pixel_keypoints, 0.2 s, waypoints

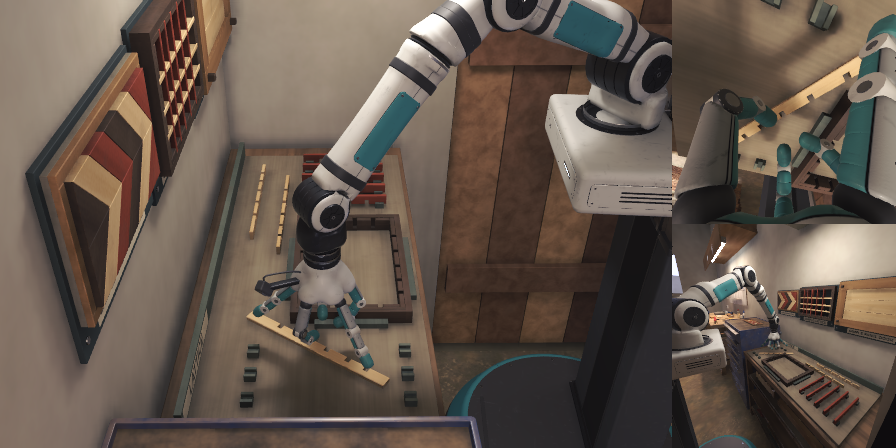R -21 180 1190, 0 83 55, 55 -47 69, 37, tips 0 -26 133, 112 -36 130, 16 21 132, -15 21 133, -110 -36 132. Base. Camera 881, -1 -83 -56

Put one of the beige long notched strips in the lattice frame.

R485582503476679502497649504t500500500i502500499m500500500r500500499l496499496 B500500500
